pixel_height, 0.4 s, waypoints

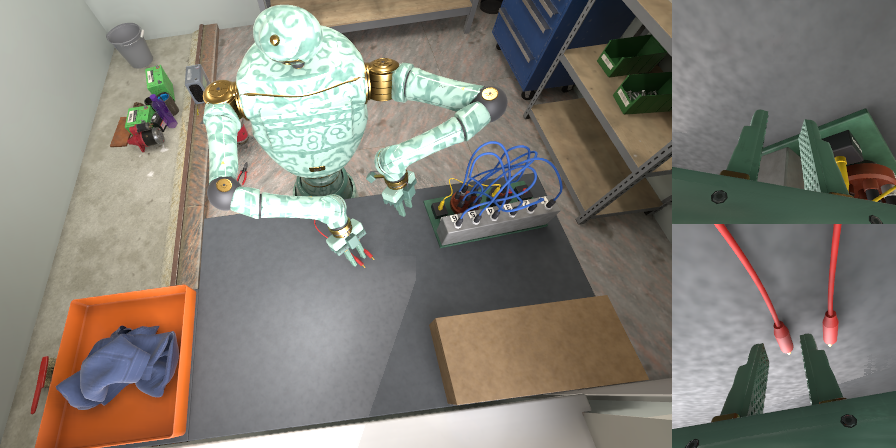R -3 1001 384, 34 85 -40, 76 0 65, 28. L 155 947 529, 27 94 -20, 61 0 79, 28. Base. Camera 1028, -6 89 45, 100 7 0

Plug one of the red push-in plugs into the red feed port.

R357259013500500500500 L404207080 B500500500
